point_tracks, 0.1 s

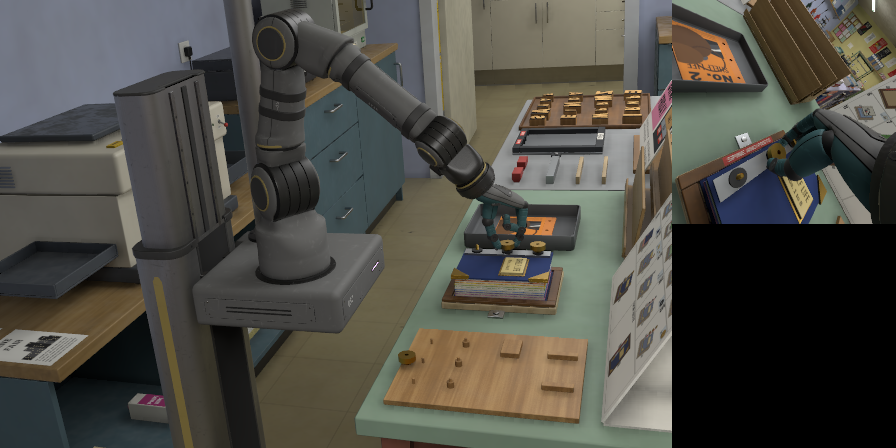R 283 30 1353, 9 93 34, 99 -12 8, 10, tips 13 24 104, 13 55 105, 6 38 54. Base. Camera 588, -10 -94 -34
0: (504.5, 171.9, 1.312)
1: (497.2, 242.3, 1.352)
2: (514.6, 240.1, 1.355)
3: (0.013, 0.024, 0.104)
4: (0.013, 0.055, 0.105)
5: (0.006, 0.038, 0.054)
base: (0.000, 0.000, 0.000)

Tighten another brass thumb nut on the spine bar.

0: (503.5, 171.9, 1.313)
1: (499.3, 240.9, 1.357)
2: (511.5, 241.2, 1.351)
3: (0.015, 0.037, 0.100)
4: (0.015, 0.042, 0.101)
5: (0.006, 0.038, 0.053)
